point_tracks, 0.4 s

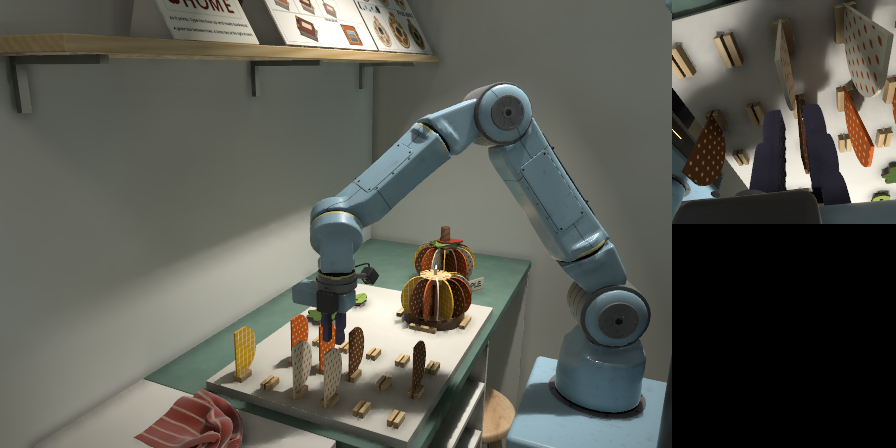R 2 192 992, 1 97 26, -89 -11 45, 13. Base. Camera 581, 0 -97 -26
0: (335.5, 269.0, 0.961)
1: (344.6, 337.0, 0.985)
2: (327.5, 333.1, 0.999)
base: (0.000, 0.000, 0.000)

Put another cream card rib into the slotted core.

0: (335.4, 282.9, 0.967)
1: (344.5, 350.1, 0.991)
2: (327.5, 346.1, 1.006)
